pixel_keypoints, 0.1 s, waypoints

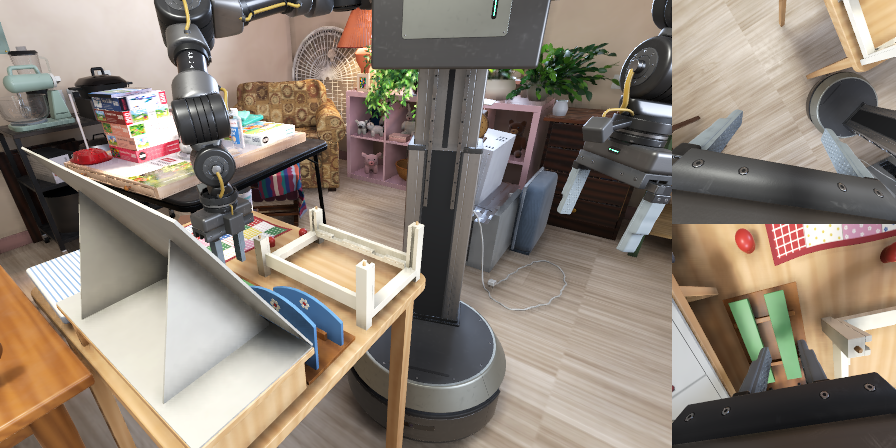R -217 74 772, 3 89 45, 62 -37 69, 38. L 380 -2 550, -14 89 43, -14 -45 88, 110. Base. Camera 491, -3 -89 -46

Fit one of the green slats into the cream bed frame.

R390509534388593532410573531 L795377500 B500500500
